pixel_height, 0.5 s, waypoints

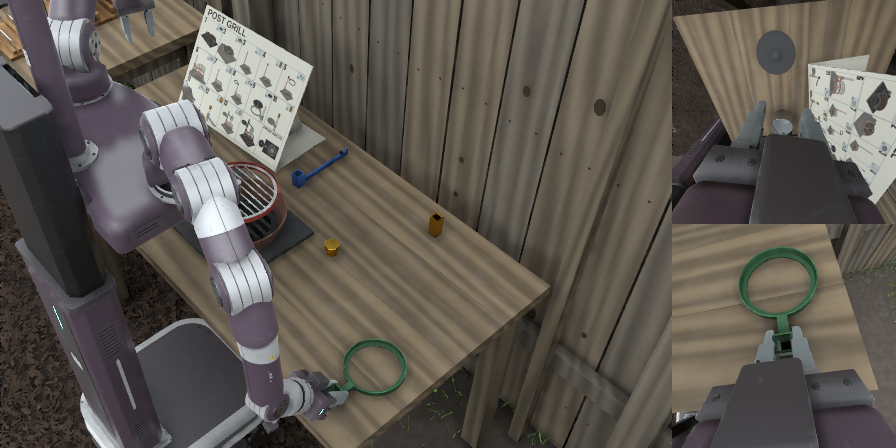R -5 1402 856, 55 68 48, 66 0 -75, 24. L -517 1146 1777, 0 100 -1, 89 0 45, 50. Base. Camera 1427, 0 73 69, 100 0 0

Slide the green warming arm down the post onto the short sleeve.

R333351100501491500476 L139032282 B500500500
